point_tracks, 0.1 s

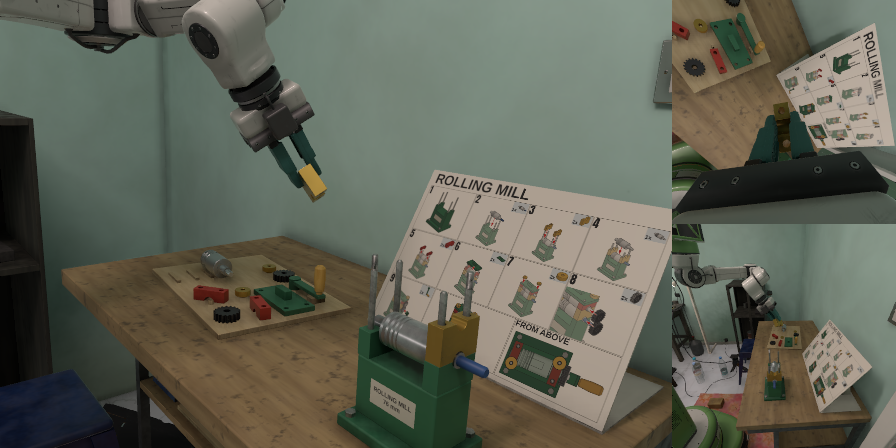R -46 -74 797, 41 74 54, 82 -55 13, 20. Base. Camera 393, 4 -97 -23
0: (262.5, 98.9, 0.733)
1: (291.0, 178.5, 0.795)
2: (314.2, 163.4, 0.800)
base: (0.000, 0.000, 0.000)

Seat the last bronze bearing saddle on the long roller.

0: (266.8, 96.6, 0.707)
1: (301.7, 174.3, 0.772)
2: (314.6, 167.9, 0.771)
